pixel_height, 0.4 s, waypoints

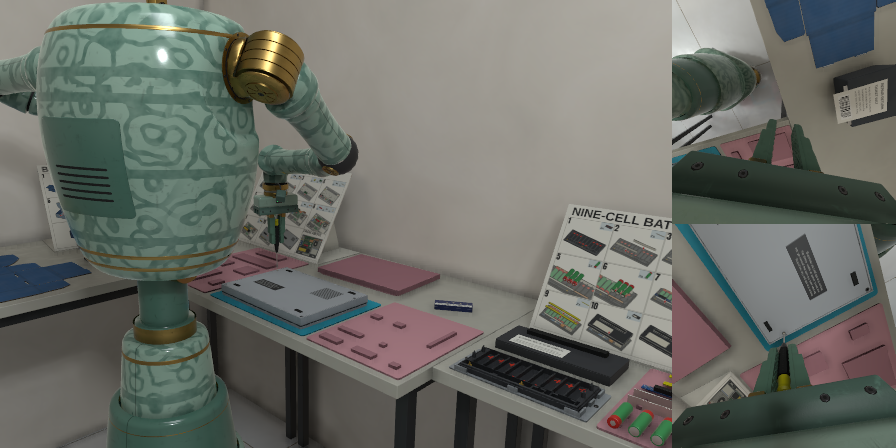R -158 386 1493, 1 100 0, -88 1 -47, 14. L -585 307 1503, 0 100 1, -25 -1 97, 22. Base. Camera 506, 0 22 97, 100 -1 0

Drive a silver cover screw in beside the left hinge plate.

R276237121499388500487
